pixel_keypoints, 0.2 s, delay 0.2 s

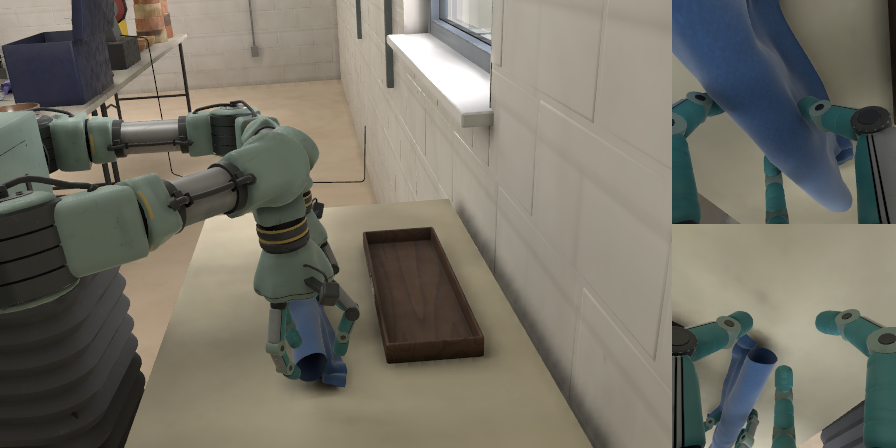R -34 158 843, 17 91 38, -99 16 4, 60, tips 0 -38 146, 33 19 147, -33 19 146. L -53 117 1109, 8 92 38, 98 -14 11, 71, tips 0 22 146, 39 -37 147, -40 -37 146. Base. Camera 596, -6 -92 -38

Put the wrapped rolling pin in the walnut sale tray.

R454559501505678501439694501t500500500i500500500m500500500 L487461580523546571482559582t500475487i499515500m502515501 B500500500
